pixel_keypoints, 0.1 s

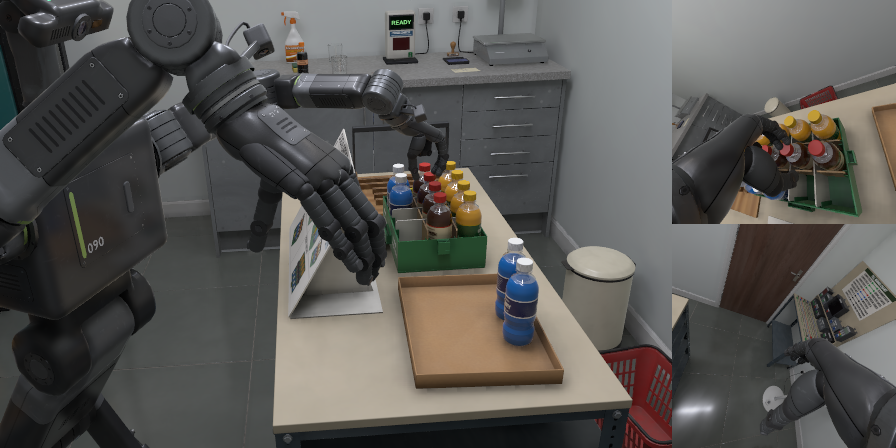R -21 23 589, 4 90 43, 92 13 -36, 96, tips 15 -12 123, 21 106 124, 4 106 125, -13 107 122, -28 104 102. L 201 -116 1434, 4 90 44, -86 26 -44, 40, tips 15 -19 124, 24 -74 126, 7 -74 126, -10 -41 65, -22 -39 58. Base. Camera 731, -4 -90 -43

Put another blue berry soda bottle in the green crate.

R469347500421523500536551500 L604352468593436470613428467t500500500i500500500m500500500r500500501l500500500 B500500500
